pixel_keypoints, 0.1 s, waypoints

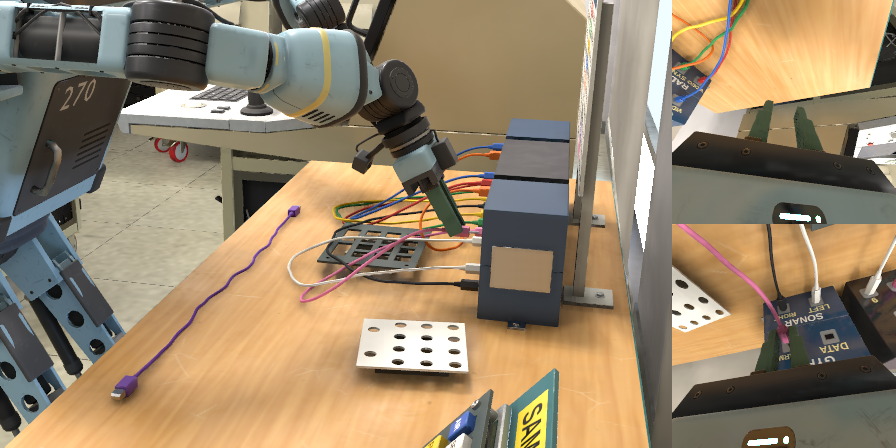R 165 0 1244, 48 86 17, 25 -32 91, 15. L 51 -236 1756, 38 71 59, -65 -25 72, 31. Base. Camera 528, 0 -94 -33

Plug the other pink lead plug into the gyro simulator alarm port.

R579387500619502504621495494 L502244500516316500533322500 B500500500
